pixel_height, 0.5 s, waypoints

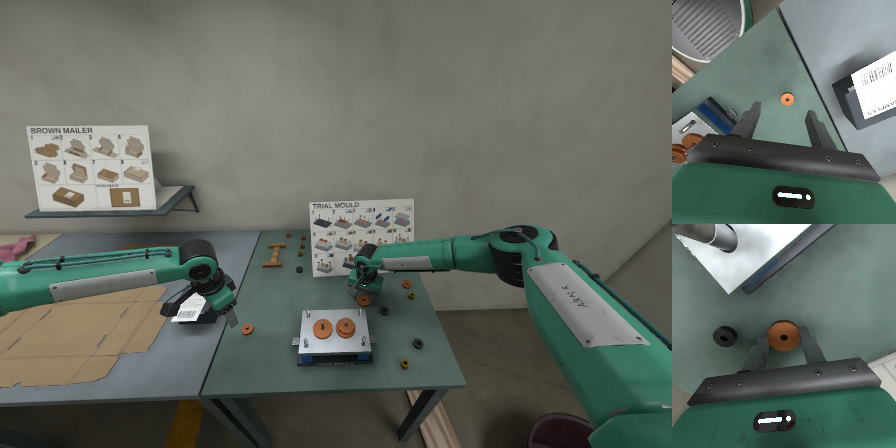R 102 702 495, 1 100 0, -93 1 38, 46. L -299 560 347, 0 100 0, -77 0 64, 66. Base. Camera 716, 0 59 81, 100 0 0

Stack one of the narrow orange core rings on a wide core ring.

R364289068500500500490 L234318104500498501486 B500500500
